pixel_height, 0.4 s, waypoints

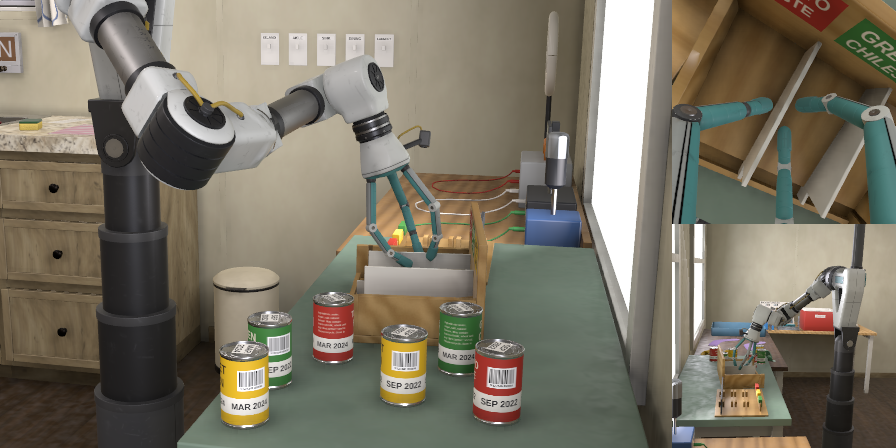R 136 360 1406, 36 93 -4, -10 0 -99, 28, tips 0 -20 200, 17 10 199, -18 11 199. Base. Camera 441, 0 21 98, 100 -1 0

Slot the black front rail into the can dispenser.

R423217139499478504499t500499500i500500500m500500500 B500500500
